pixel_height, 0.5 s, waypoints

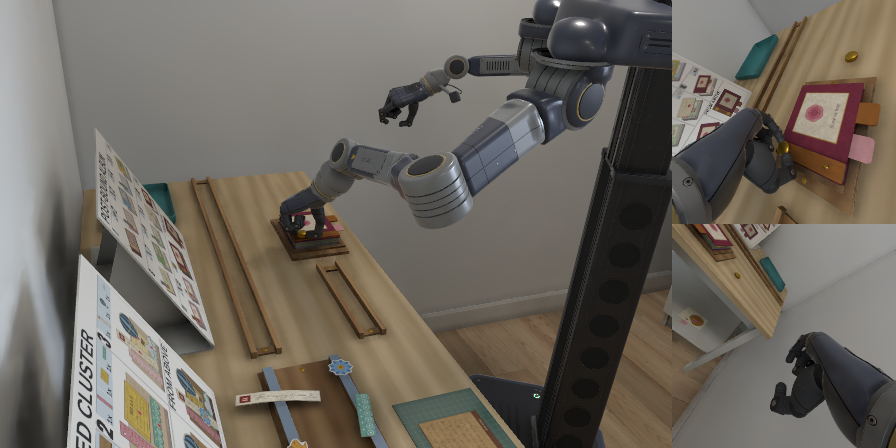R 183 497 1656, -28 93 24, -93 -20 -32, 20, tips 16 23 106, 17 72 107, 6 44 74, -10 40 66, -21 39 59. L -49 606 1153, 1 100 0, 92 -1 -40, 7, tips 18 -31 106, 18 -62 108, 7 -44 66, -10 -40 59, -21 -40 53. Base. Camera 639, 2 44 90, 100 -4 0

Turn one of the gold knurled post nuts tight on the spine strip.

R391125141500500500499t500500500i500500500m500500500r500500500l500499500 L300237033501574500493t500492496i502510495m500499496r500498497l500499498 B500500500
